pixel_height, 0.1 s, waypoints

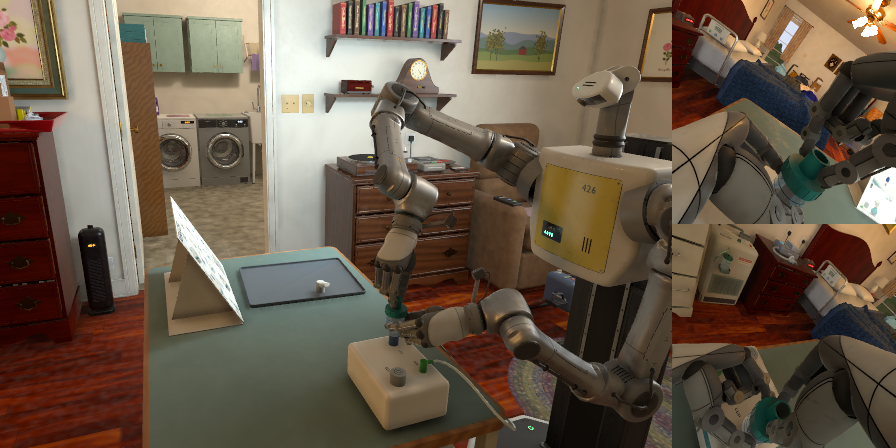R 139 464 920, 0 100 0, -54 0 -84, 8, tips 16 33 134, 17 67 135, 7 47 80, -11 43 71. L 141 515 915, -70 34 62, 66 -1 75, 21, tips 14 -23 134, 16 -73 135, 7 -48 67, -11 -47 60. Base. Camera 658, 1 31 95, 100 -2 0

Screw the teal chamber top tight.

R396299194500549500492t501516494i502482494m500500494r500500495 L396321143499499501485t495477493i503521492m500500500r500500500 B500500500
